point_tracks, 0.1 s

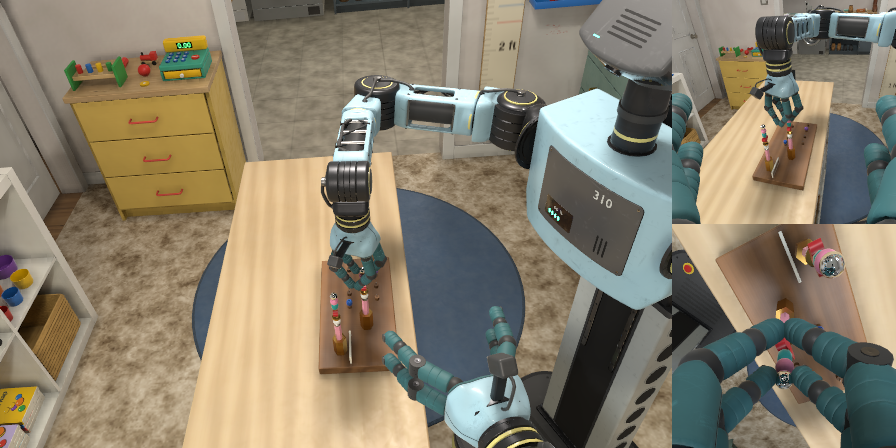R 42 97 1027, 9 75 66, -91 -20 36, 0, tips 19 -6 131, 19 7 131, -19 13 132, -19 -13 132. L 128 135 645, -27 -54 80, 96 -18 20, 112, tips 19 66 131, 19 -66 131, -19 -66 131, -19 66 131. Base. Camera 943, -9 -75 -66
0: (352.7, 227.2, 0.948)
1: (362.4, 276.4, 1.023)
2: (352.4, 273.9, 1.031)
3: (0.019, -0.006, 0.131)
4: (0.019, 0.007, 0.131)
5: (-0.019, 0.013, 0.132)
6: (-0.019, -0.013, 0.132)
10: (495.9, 423.5, 0.548)
11: (495.2, 326.4, 0.658)
12: (391.3, 351.6, 0.631)
13: (0.019, 0.066, 0.131)
14: (0.019, -0.066, 0.131)
15: (-0.019, -0.066, 0.131)
16: (-0.019, 0.066, 0.131)
base: (0.000, 0.000, 0.000)

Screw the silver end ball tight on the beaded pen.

0: (349.3, 225.2, 0.952)
1: (357.6, 275.7, 1.025)
2: (350.5, 270.3, 1.037)
3: (0.019, -0.004, 0.131)
4: (0.019, 0.003, 0.130)
5: (-0.019, 0.007, 0.130)
6: (-0.019, -0.007, 0.130)
10: (496.1, 423.3, 0.548)
11: (495.4, 326.2, 0.658)
12: (391.5, 351.4, 0.631)
